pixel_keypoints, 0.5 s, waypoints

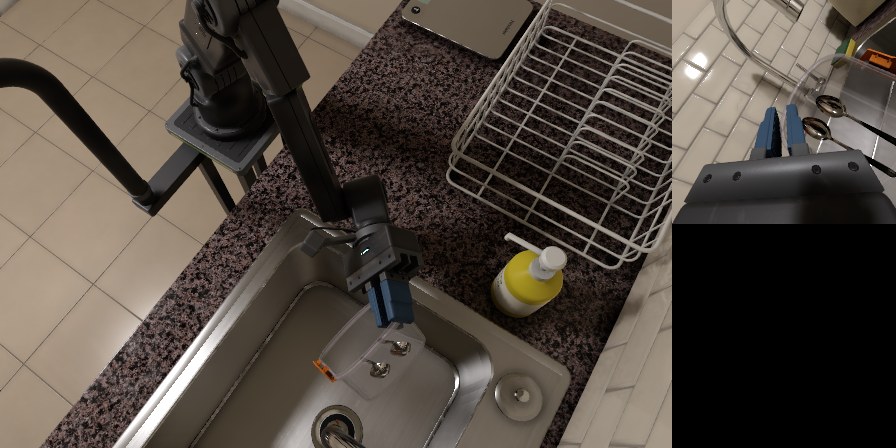R 73 115 631, 16 84 -52, -59 50 64, 11. Camera 788, -4 -39 -92

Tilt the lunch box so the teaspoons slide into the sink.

R508532521522633495516646486
